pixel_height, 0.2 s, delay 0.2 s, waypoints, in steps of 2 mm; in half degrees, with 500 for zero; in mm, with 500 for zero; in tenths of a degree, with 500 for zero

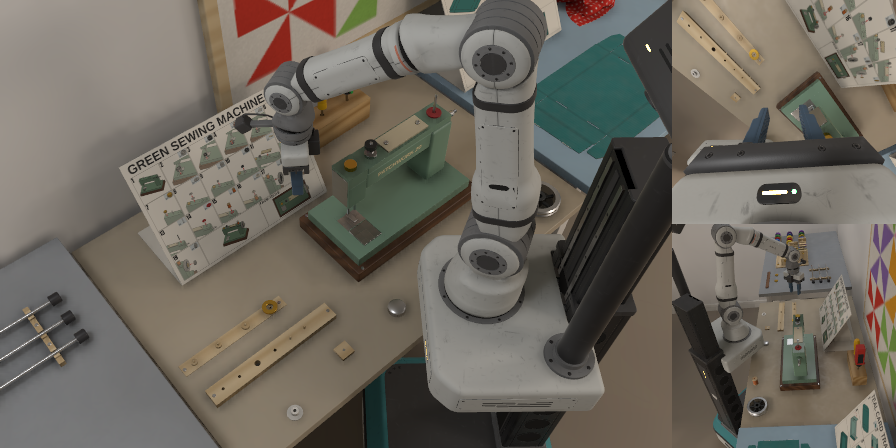R -70 985 864, 1 100 0, -8 0 100, 43. Base. Camera 2079, 0 79 61, 100 0 0

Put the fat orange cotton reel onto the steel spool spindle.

R297177547500499500500 B451501494
